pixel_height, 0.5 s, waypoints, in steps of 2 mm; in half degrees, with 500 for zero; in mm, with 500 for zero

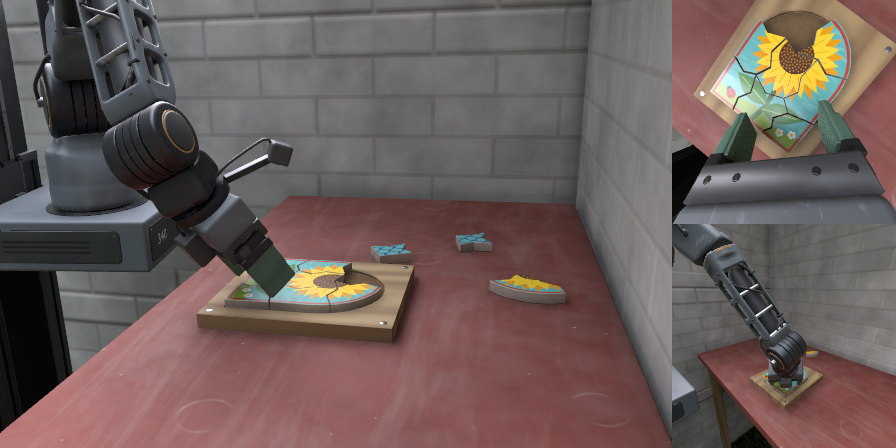R -97 262 704, 49 82 30, 55 -2 -84, 77. Camera 1176, -1 29 96, 100 3 0

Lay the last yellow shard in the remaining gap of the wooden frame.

R306248467488529492489
